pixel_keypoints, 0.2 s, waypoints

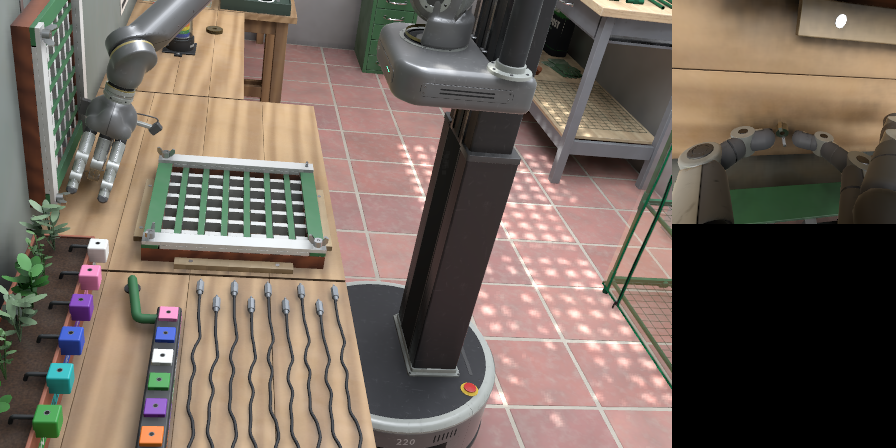R -512 -109 1537, -39 84 38, 14 46 -87, 20, tips 0 -23 158, 30 125 157, 0 20 160, -30 125 157. Base. Camera 1600, 13 -83 -54

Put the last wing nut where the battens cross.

R275350501262419503259431500t500499500i500500501m500500500r500499501 B500500500
